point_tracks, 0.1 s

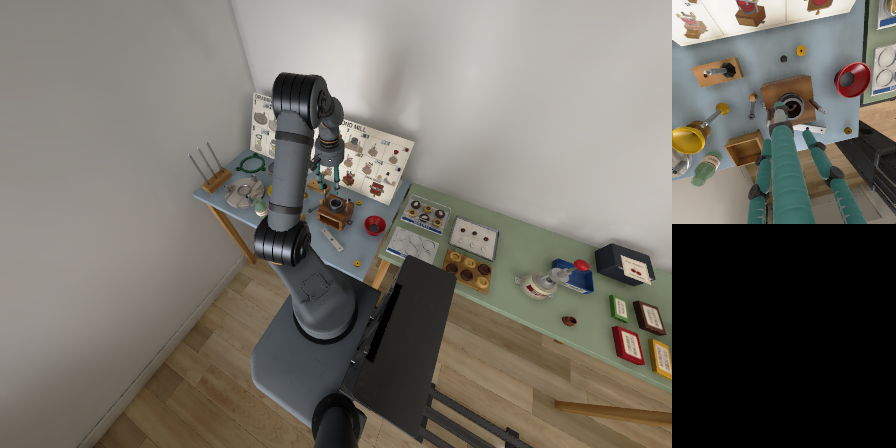R -20 -155 899, 1 56 83, 100 -2 1, 63. Camera 847, 0 -56 -83
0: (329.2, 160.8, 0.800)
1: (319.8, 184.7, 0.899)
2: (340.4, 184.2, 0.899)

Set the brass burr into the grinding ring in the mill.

0: (318.6, 154.8, 0.814)
1: (314.5, 179.0, 0.912)
2: (326.6, 178.7, 0.913)
